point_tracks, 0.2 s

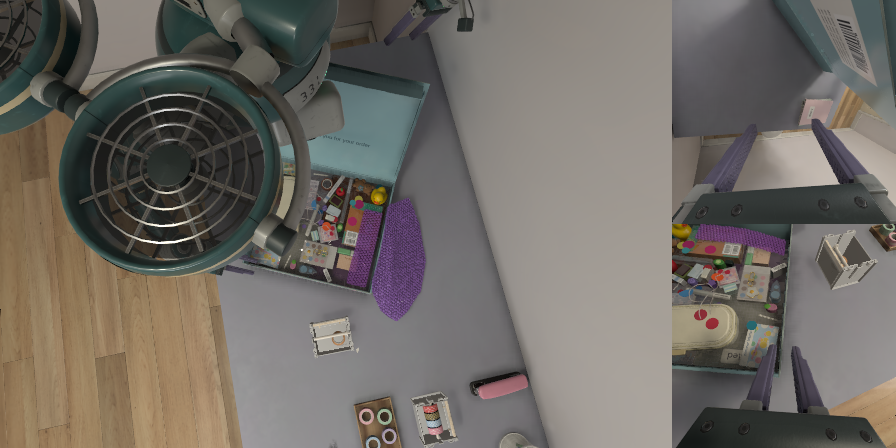R -232 114 1015, 55 27 79, -23 96 -17, 21. L 156 -440 880, -48 21 85, -75 40 -52, 80. Camera 1111, 0 -18 -98
0: (213.9, 256.1, 0.921)
1: (251.7, 257.7, 1.019)
2: (247.6, 272.6, 1.012)
10: (437.8, -1.0, 0.778)
11: (387.0, 38.8, 0.854)
12: (414.9, 32.9, 0.906)

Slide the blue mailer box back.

0: (204.2, 253.5, 0.888)
1: (245.6, 250.4, 0.988)
2: (238.7, 275.8, 0.977)
10: (437.8, -1.0, 0.778)
11: (386.9, 38.9, 0.854)
12: (414.9, 32.9, 0.907)
